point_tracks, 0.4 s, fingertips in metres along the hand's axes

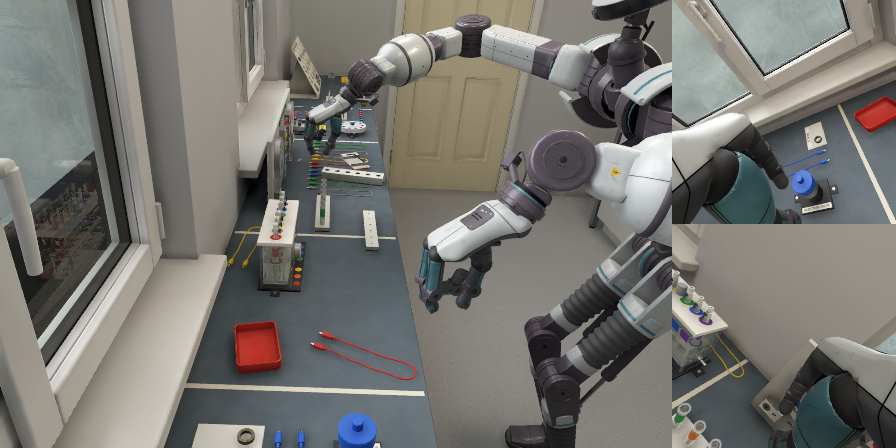R -50 -228 1597, -15 86 49, -95 1 -31, 10, tips 21 37 153, 23 80 155, 9 54 93. L 169 114 787, -4 88 47, 96 -9 26, 15, tips 22 -34 153, 23 -83 155, 9 -54 93. Base. Camera 777, 4 -88 -48
0: (324.0, 110.4, 1.538)
1: (323.2, 148.6, 1.601)
2: (313.9, 148.2, 1.592)
3 thumb: (0.021, 0.037, 0.153)
4 index: (0.023, 0.080, 0.155)
5 middle: (0.009, 0.054, 0.093)
10: (460.3, 228.9, 0.730)
11: (458.0, 297.2, 0.791)
12: (437.3, 300.2, 0.782)
13 thumb: (0.022, -0.034, 0.153)
14 index: (0.023, -0.083, 0.155)
15 middle: (0.009, -0.054, 0.093)
base: (0.000, 0.000, 0.000)

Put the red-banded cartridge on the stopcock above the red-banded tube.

0: (327.6, 115.2, 1.574)
1: (326.8, 152.1, 1.638)
2: (317.4, 151.5, 1.631)
3 thumb: (0.021, 0.037, 0.154)
5 middle: (0.009, 0.054, 0.092)
10: (460.0, 229.6, 0.730)
11: (457.9, 298.0, 0.791)
12: (437.2, 301.0, 0.782)
13 thumb: (0.021, -0.033, 0.153)
